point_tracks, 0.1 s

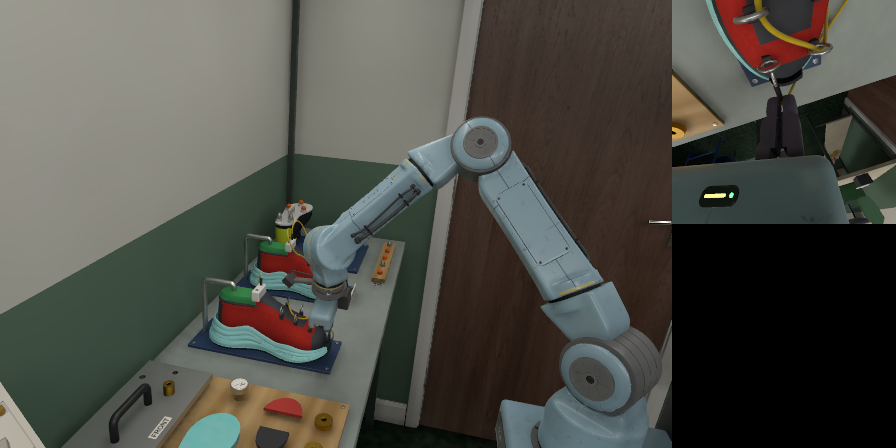R -15 210 1007, -2 85 52, 24 -51 83, 4. Camera 630, 7 -94 -33
0: (328.2, 277.7, 0.944)
1: (326.3, 326.6, 0.997)
2: (329.1, 319.1, 1.017)

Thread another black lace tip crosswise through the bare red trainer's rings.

0: (326.3, 277.1, 0.946)
1: (325.4, 325.8, 0.999)
2: (327.7, 319.4, 1.016)
